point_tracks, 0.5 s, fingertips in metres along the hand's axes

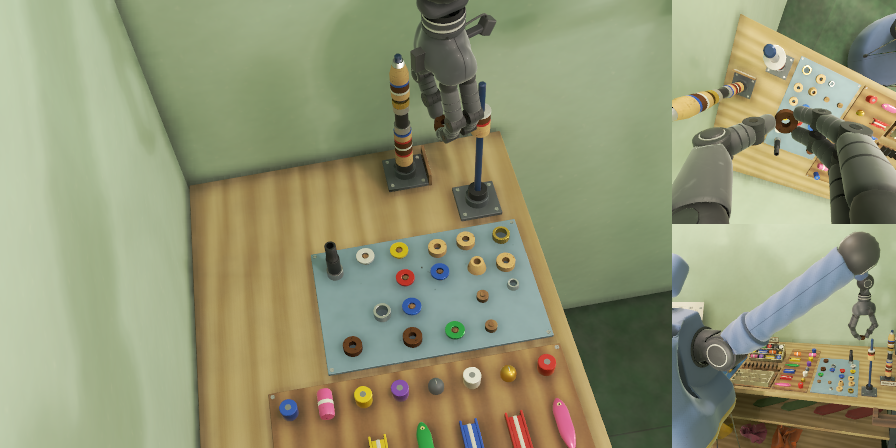R 164 -163 1273, 10 60 79, 46 68 -57, 21, tips 0 -22 175, 15 21 177, -15 21 177. Base. Camera 1220, -11 -59 -80
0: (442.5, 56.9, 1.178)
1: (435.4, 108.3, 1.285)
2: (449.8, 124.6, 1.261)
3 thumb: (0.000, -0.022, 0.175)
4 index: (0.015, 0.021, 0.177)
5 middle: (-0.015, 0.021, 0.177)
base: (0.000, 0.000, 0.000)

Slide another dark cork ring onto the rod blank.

0: (472.6, 9.8, 1.161)
1: (463.4, 70.0, 1.263)
2: (477.9, 77.0, 1.251)
3 thumb: (0.000, -0.011, 0.171)
4 index: (0.015, 0.012, 0.175)
5 middle: (-0.015, 0.013, 0.175)
